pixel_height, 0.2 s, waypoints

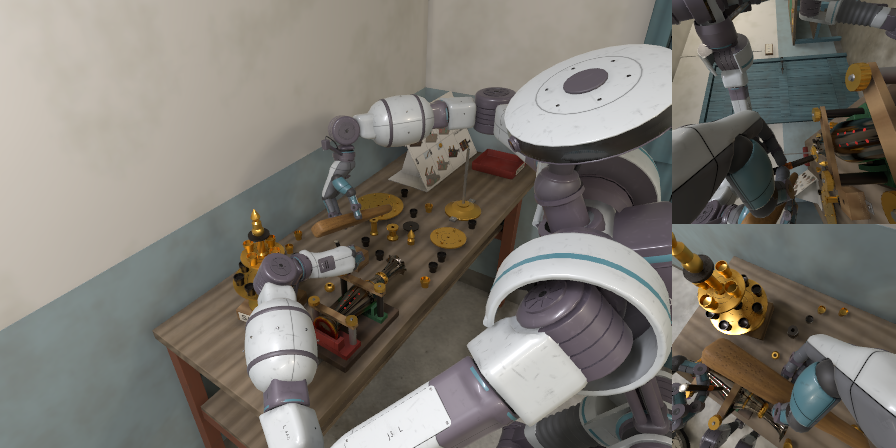R -9 752 1149, 42 65 -64, -63 71 31, 32, tips 21 32 153, 30 84 155, 5 84 154. L -33 769 998, 16 44 88, -97 23 6, 0, tips 25 -44 133, 28 -67 135, 9 -56 79. Base. Camera 983, -4 56 83, 100 7 0

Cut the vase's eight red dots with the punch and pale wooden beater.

R353215260487508486485t503525493i500484496m500492498 L342263196505503498501t502487494i503515490m500500500 B500500500
